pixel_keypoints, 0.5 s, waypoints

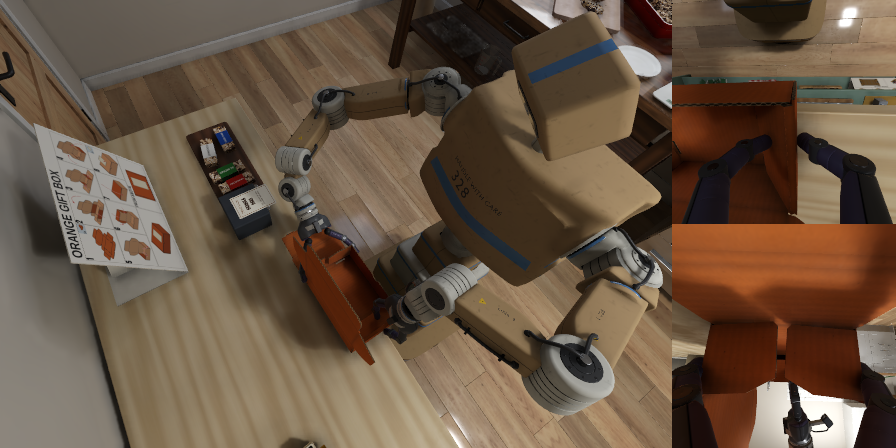R -12 113 933, 42 89 16, 84 -45 30, 126, tips 0 -86 139, 0 81 142. L 118 252 854, -26 45 85, 52 81 -27, 26, tips 0 22 145, 0 -20 145. Base. Camera 1781, 6 -47 -88

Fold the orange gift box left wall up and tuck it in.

R476501501472578501516540501t500512505i500484506 L560633541547660535539644533t500495499i500509499 B500500500
